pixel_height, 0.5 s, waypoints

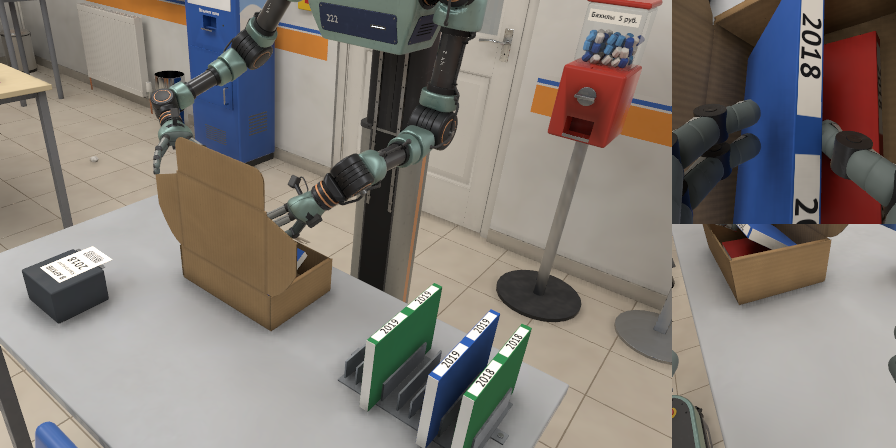R -361 596 1331, 41 38 -83, -89 -4 -45, 126, tips 0 -75 146, 12 74 147, -12 74 147. L -117 624 1024, -75 66 -3, 50 60 62, 31, tips 0 26 145, 12 -22 146, -12 -22 147. Base. Camera 732, 3 49 87, 100 -6 0

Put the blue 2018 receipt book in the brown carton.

R184163137500500500500 L272223137509500493511t500505501i500495500m500495500 B500499500
